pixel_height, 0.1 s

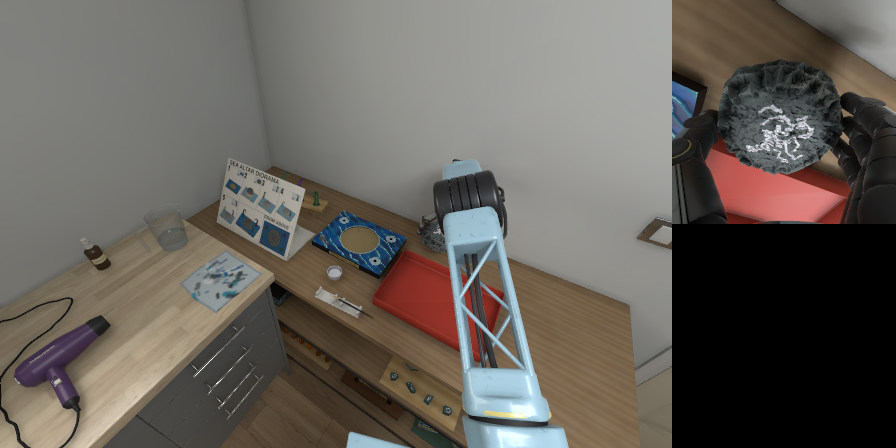R 422 808 856, 0 100 0, 99 0 -17, 140, tips 0 -85 175, 30 71 178, 0 79 178, -30 69 178. Base. Camera 895, 0 66 75, 100 0 0

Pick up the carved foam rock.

R436229103499476500485t500511503i500493501m500495501r500493501
